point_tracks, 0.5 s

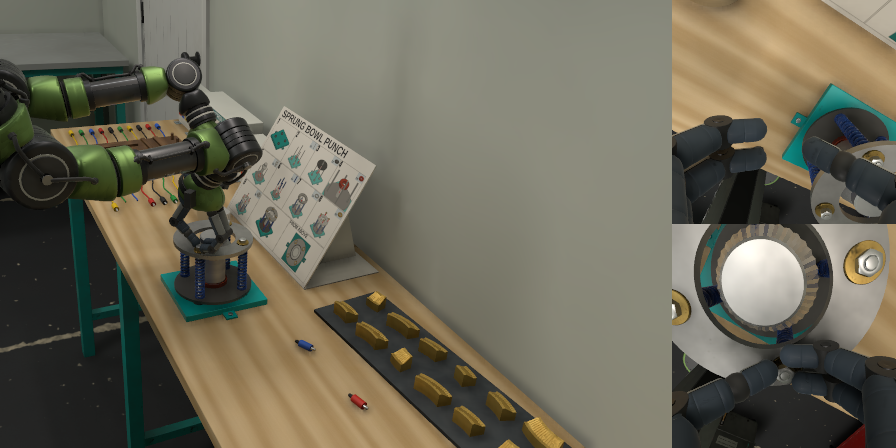R -257 45 1333, -8 89 44, 92 24 -31, 5, tips 0 -13 130, 12 6 130, -12 12 131. L -280 -74 1500, -9 89 44, 80 33 -51, 24, tips 0 21 129, 12 -20 131, -12 -19 130. Base. Camera 783, 9 -89 -44
0: (200.2, 189.4, 1.280)
1: (194.8, 245.1, 1.337)
2: (206.1, 248.4, 1.329)
3: (0.000, -0.013, 0.130)
4: (0.012, 0.006, 0.130)
5: (-0.012, 0.012, 0.131)
10: (205.3, 135.9, 1.446)
11: (212.4, 191.9, 1.488)
12: (197.9, 185.6, 1.511)
13: (0.000, 0.021, 0.129)
14: (0.012, -0.020, 0.131)
15: (-0.012, -0.019, 0.130)
base: (0.000, 0.000, 0.000)

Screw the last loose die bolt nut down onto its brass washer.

0: (200.1, 189.4, 1.280)
1: (195.9, 245.4, 1.336)
2: (204.8, 248.0, 1.330)
3: (0.000, 0.006, 0.118)
4: (0.012, -0.005, 0.122)
5: (-0.012, -0.005, 0.121)
10: (205.2, 135.8, 1.446)
11: (212.3, 191.8, 1.488)
12: (197.8, 185.6, 1.511)
14: (0.012, -0.020, 0.130)
15: (-0.012, -0.020, 0.130)
